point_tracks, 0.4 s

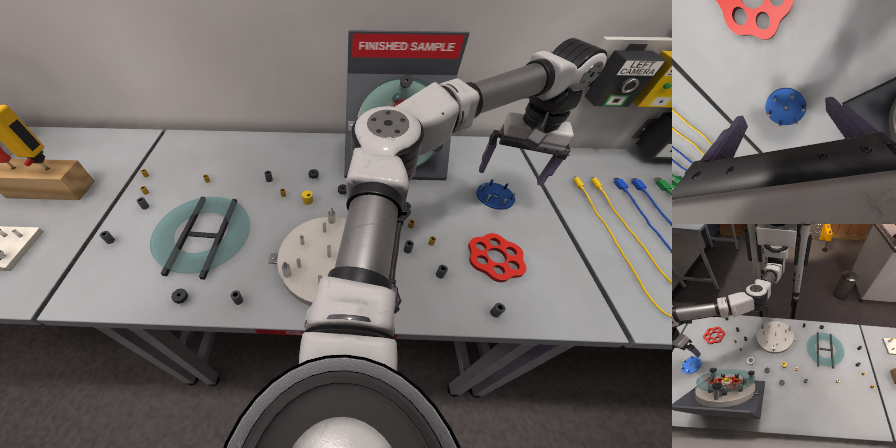R 385 -113 665, 0 65 76, -94 -26 22, 110. Base. Head 3 50. Camera 549, 0 -64 -77
0: (539.4, 121.8, 0.574)
1: (543.6, 178.1, 0.651)
2: (480.1, 164.7, 0.680)
base: (0.000, 0.000, 0.000)
head: (0.046, 0.879)

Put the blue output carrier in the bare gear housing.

0: (530.7, 132.2, 0.626)
1: (535.7, 183.7, 0.701)
2: (477.1, 169.4, 0.734)
